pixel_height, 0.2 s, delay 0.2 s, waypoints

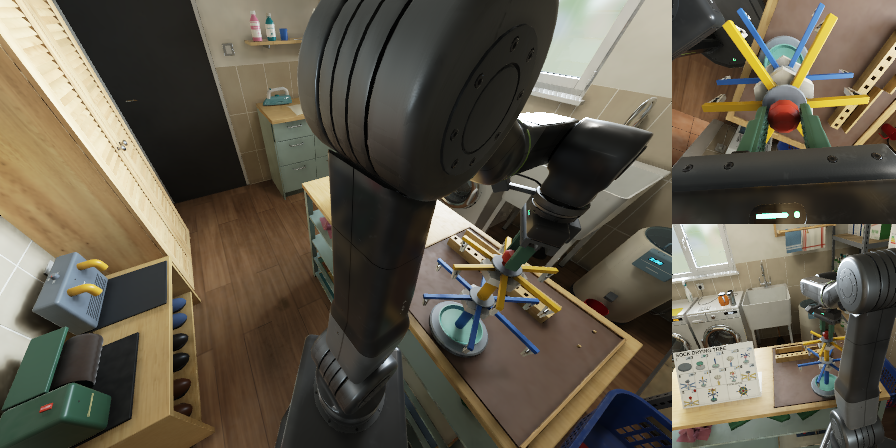R 360 369 303, 0 100 0, 51 0 86, 35. Base. Camera 712, 0 68 74, 100 0 0

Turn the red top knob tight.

R513255344500515500493 B500500500
